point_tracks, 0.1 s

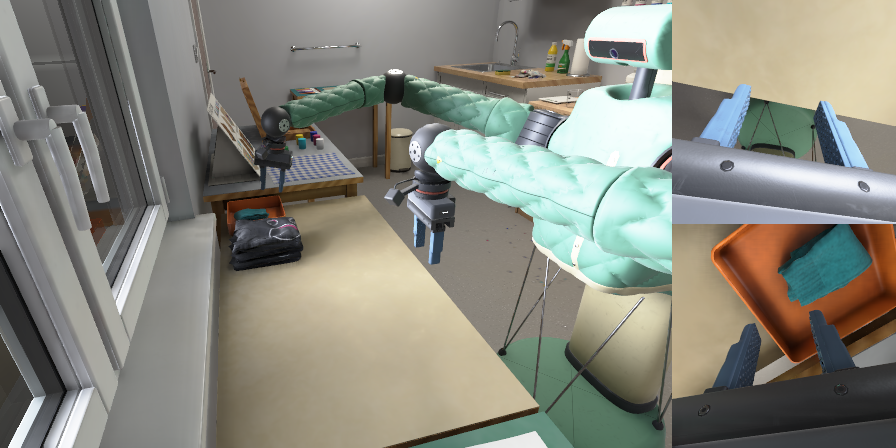R -205 -119 1292, -12 89 45, -99 -14 1, 46. L 183 51 814, 4 89 45, -24 -43 87, 60. Base. Camera 577, -4 -89 -45
0: (273.2, 149.6, 1.239)
1: (281.3, 187.3, 1.292)
2: (260.9, 184.3, 1.293)
10: (429.9, 193.1, 0.761)
11: (417.5, 239.1, 0.849)
12: (434.7, 258.1, 0.779)
base: (0.000, 0.000, 0.000)

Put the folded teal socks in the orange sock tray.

0: (279.4, 142.9, 1.243)
1: (289.1, 180.7, 1.295)
2: (268.2, 178.0, 1.300)
10: (429.9, 193.0, 0.761)
11: (417.5, 239.0, 0.849)
12: (434.7, 258.0, 0.779)
